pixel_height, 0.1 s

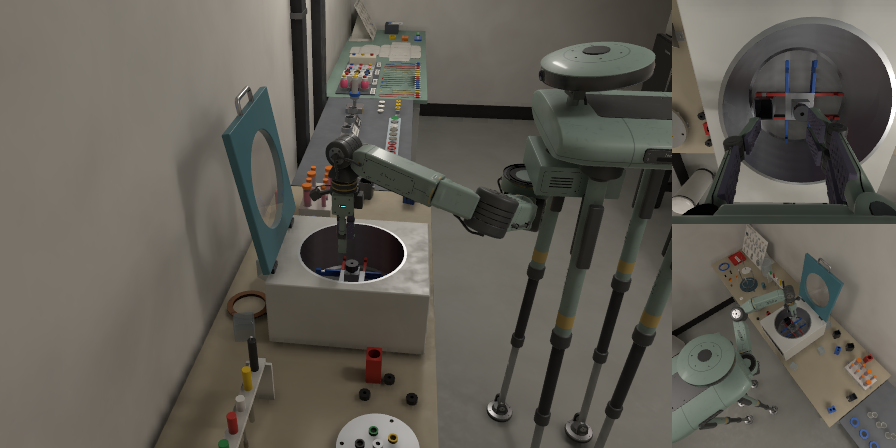R 17 778 1214, 0 100 0, 13 0 99, 58. Base. Camera 1036, 0 52 86, 100 0 0

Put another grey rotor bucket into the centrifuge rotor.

R343238259500500500500 B512467499
